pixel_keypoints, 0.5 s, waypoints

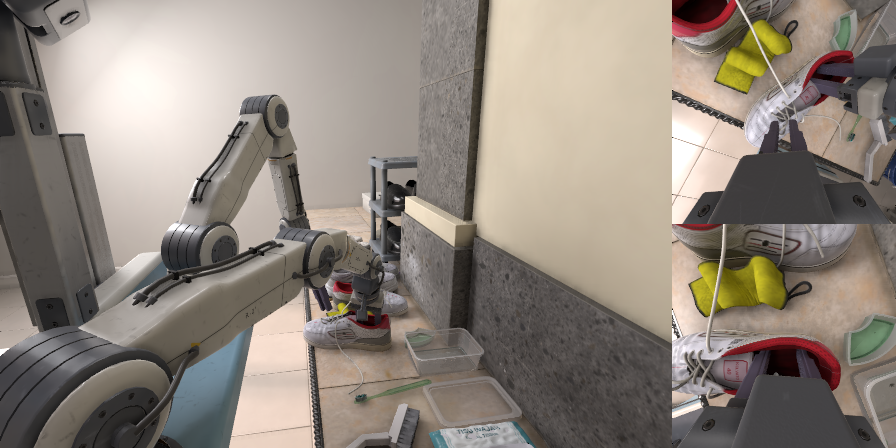R 94 299 937, 9 83 55, 95 9 -30, 37. L -29 231 934, 35 93 13, 63 -13 -76, 14. Camera 579, -3 -96 -27

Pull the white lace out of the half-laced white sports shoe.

R531615499521656501544663499 L476583488494639502489637497
